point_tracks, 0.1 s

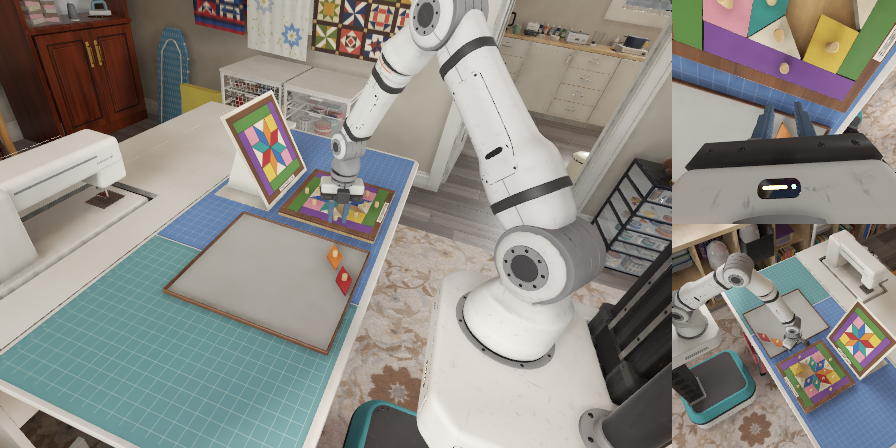R 3 -18 1025, -12 79 60, 99 4 15, 28. Base. Camera 662, 12 -80 -59
0: (341.9, 180.1, 0.953)
1: (327.6, 216.4, 1.021)
2: (344.6, 217.1, 1.029)
base: (0.000, 0.000, 0.000)

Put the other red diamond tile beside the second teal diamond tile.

0: (345.0, 190.5, 0.914)
1: (329.8, 227.7, 0.981)
2: (347.3, 227.9, 0.990)
